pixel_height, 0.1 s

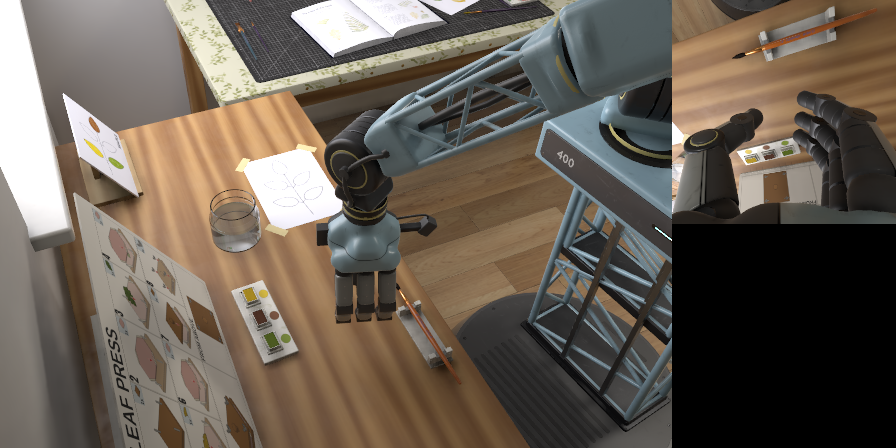R 43 813 652, 0 100 -1, 9 -1 -100, 43, tips 0 -41 176, 30 25 178, 0 25 178, -30 25 178. Camera 910, 1 71 70, 100 -1 0

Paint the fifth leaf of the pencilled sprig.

R373296092501529499487t500512500i500496500m500497500r500496500
